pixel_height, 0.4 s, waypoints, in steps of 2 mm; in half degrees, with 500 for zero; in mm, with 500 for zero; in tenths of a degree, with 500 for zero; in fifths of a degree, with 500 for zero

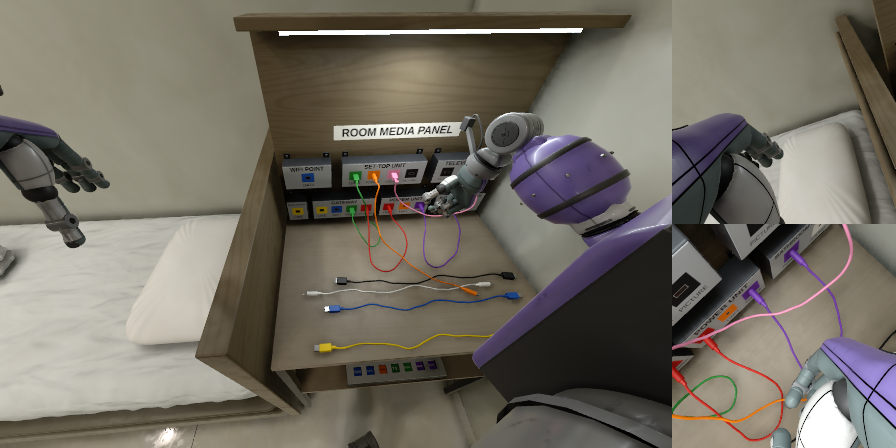R 223 373 418, -78 62 -10, 58 77 27, 12, tips 18 28 106, 17 66 108, 6 43 74, -10 40 66. L -321 189 216, 0 100 0, 45 0 -89, 96, tips 15 12 123, 21 -106 124, 4 -106 125, -13 -107 122. Base. Head -27 46. Camera 1376, 0 72 70, 100 0 0

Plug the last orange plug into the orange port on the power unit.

R455232476505463463501t500500500i500500500m500500499r500500500 L084205594 B500500500
